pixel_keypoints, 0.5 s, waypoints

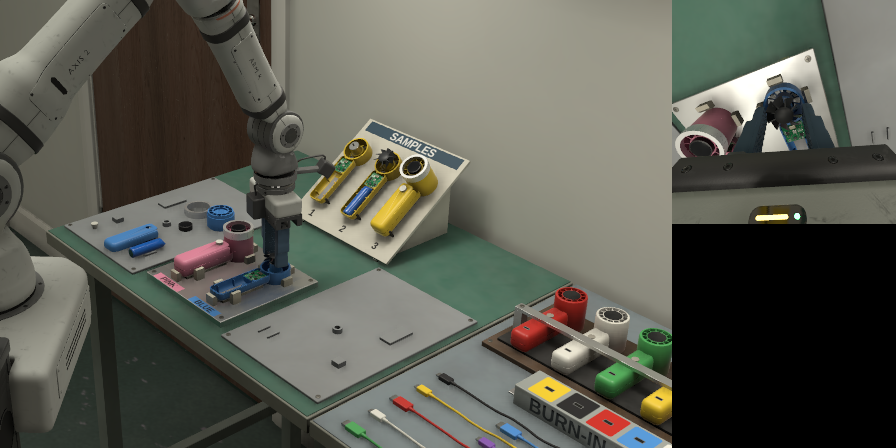R -101 48 1861, -3 89 46, 44 42 -79, 39. Base. Camera 942, 2 -89 -45

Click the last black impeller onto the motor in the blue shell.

R439446501431530503447557498 B500500500
